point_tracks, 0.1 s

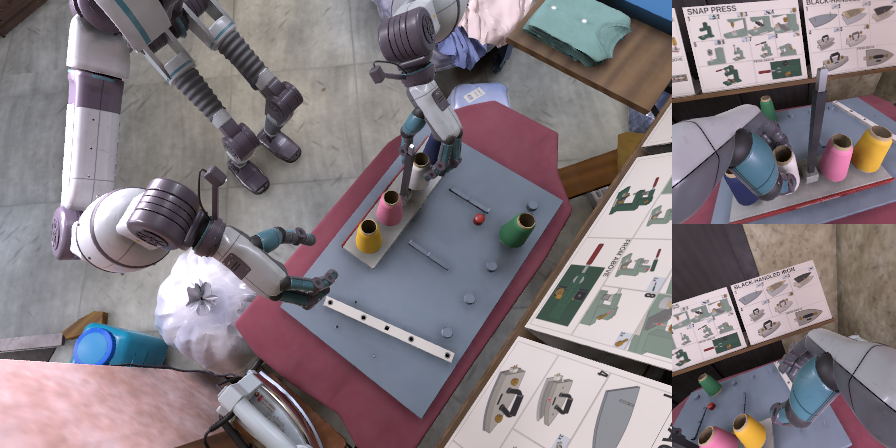R -35 61 745, 71 -5 70, 40 85 -34, 55, tips 21 20 153, 34 95 155, 9 96 155. L 176 -125 912, -17 66 73, -83 -50 25, 36, tips 21 -29 153, 34 -84 155, 9 -87 154. Base. Camera 1736, -8 -34 -94
0: (255.3, 267.6, 0.661)
1: (306.1, 239.8, 0.758)
2: (323.0, 278.2, 0.732)
3: (0.021, 0.020, 0.153)
4: (0.034, 0.095, 0.155)
5: (0.009, 0.096, 0.155)
10: (439.1, 114.7, 0.824)
11: (407.6, 156.8, 0.919)
12: (431.3, 169.2, 0.905)
13: (0.021, -0.029, 0.153)
14: (0.034, -0.084, 0.155)
15: (0.009, -0.087, 0.154)
base: (0.000, 0.000, 0.000)

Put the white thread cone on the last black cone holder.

0: (262.6, 269.5, 0.666)
1: (312.9, 247.2, 0.763)
2: (325.5, 280.5, 0.742)
3: (0.021, 0.027, 0.153)
4: (0.034, 0.088, 0.155)
5: (0.009, 0.088, 0.155)
10: (438.9, 115.2, 0.825)
11: (410.3, 158.6, 0.918)
12: (428.3, 168.0, 0.907)
13: (0.020, -0.029, 0.153)
14: (0.034, -0.083, 0.155)
15: (0.009, -0.086, 0.154)
